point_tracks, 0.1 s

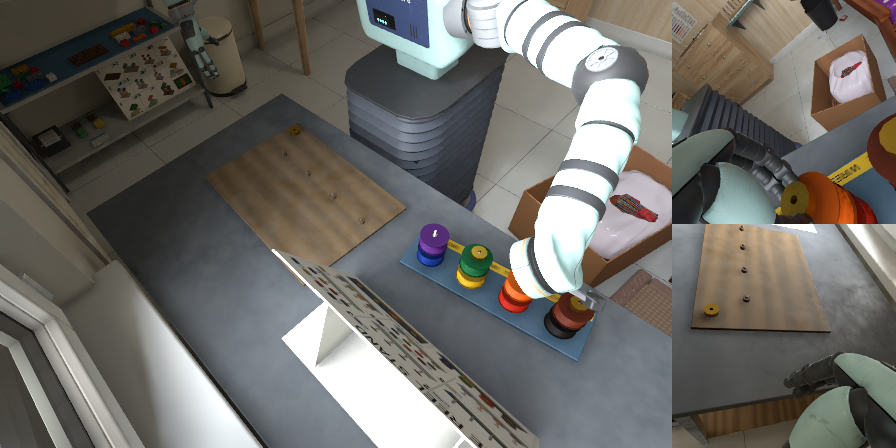R -320 -439 1111, 36 26 90, 5 96 -29, 81, tips 13 -10 103, 18 89 104, 3 90 105. L 328 88 721, 7 60 80, -38 75 -54, 20, tips 13 -23 104, 19 -57 105, 5 -54 105. Base. Camera 1500, -7 -60 -80
0: (183.0, 26.6, 1.003)
1: (214.9, 41.5, 1.125)
2: (213.5, 73.4, 1.096)
3: (0.013, -0.010, 0.103)
4: (0.018, 0.089, 0.104)
5: (0.003, 0.090, 0.105)
10: (549.1, 233.3, 0.626)
11: (523.8, 283.5, 0.711)
12: (527.0, 264.5, 0.732)
13: (0.013, -0.023, 0.104)
14: (0.019, -0.057, 0.105)
15: (0.005, -0.054, 0.105)
base: (0.000, 0.000, 0.000)

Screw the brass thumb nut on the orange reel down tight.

0: (183.1, 26.5, 1.003)
1: (215.0, 41.4, 1.125)
2: (213.6, 73.3, 1.096)
10: (549.3, 232.8, 0.626)
11: (521.4, 277.9, 0.717)
12: (529.7, 268.7, 0.726)
13: (0.014, -0.035, 0.101)
14: (0.019, -0.052, 0.103)
15: (0.005, -0.048, 0.103)
